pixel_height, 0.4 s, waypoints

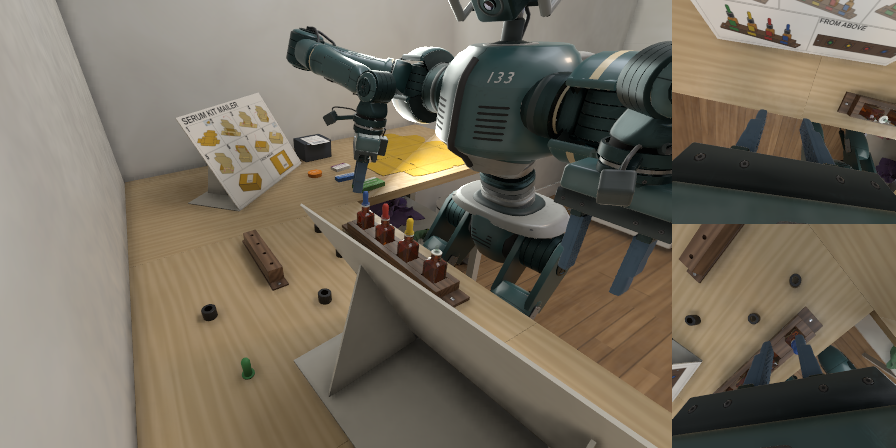R 37 307 725, -19 98 0, 3 0 100, 32. L 294 260 326, -1 100 -1, -49 0 87, 47. Base. Camera 454, -2 49 87, 100 4 0

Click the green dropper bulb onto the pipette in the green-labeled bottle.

R310219125496453526500 L592269193
